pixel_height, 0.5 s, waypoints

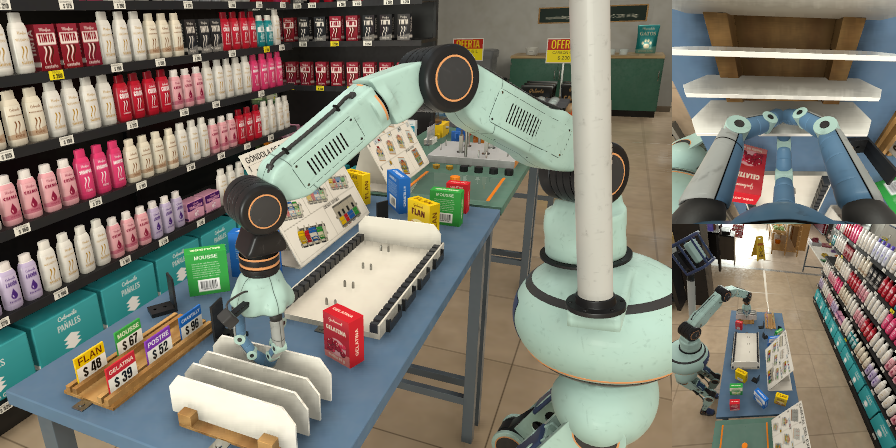R -125 498 754, -1 100 0, -58 0 81, 0, tips 0 -8 146, 5 2 146, -9 5 147. Base. Camera 565, -1 35 94, 100 3 0

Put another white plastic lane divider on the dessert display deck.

R275289164500500500519t500520487i475487480m527485479
